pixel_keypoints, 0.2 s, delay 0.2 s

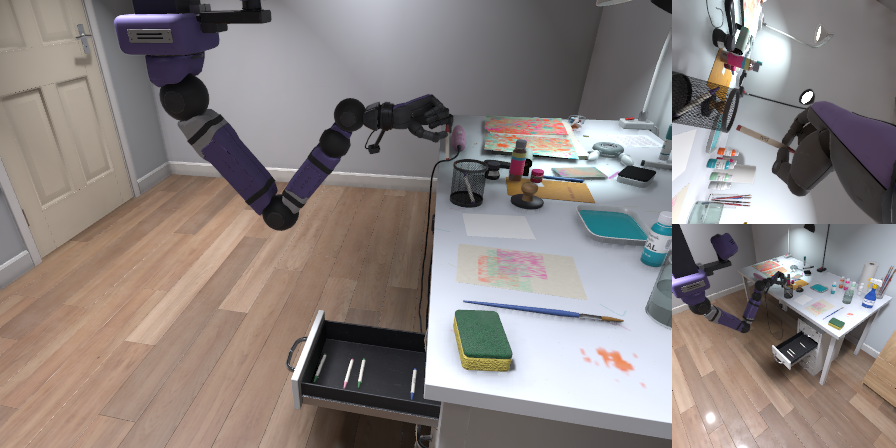R 257 -202 979, 69 54 -48, 72 -59 37, 0, tips 18 38 104, 20 56 103, 7 32 73, -8 29 66, -17 31 58. Base. Camera 803, -2 -88 -47

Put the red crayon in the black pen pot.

R595329519636358517641354521t501504498i501497498m500500501r500500498l501500501 B500500500
